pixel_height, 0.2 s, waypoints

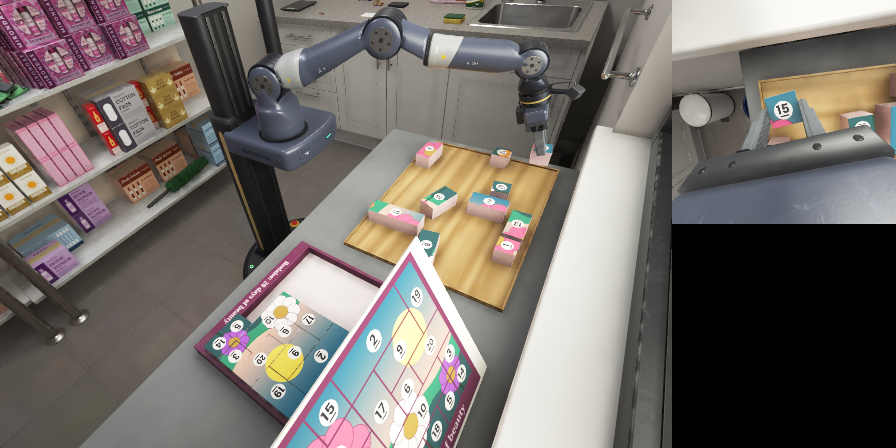R 476 545 800, 31 94 -14, -42 0 -91, 42. Base. Camera 653, -7 69 72, 99 10 0

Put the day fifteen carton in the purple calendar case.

R530151114500502500490 B500500500
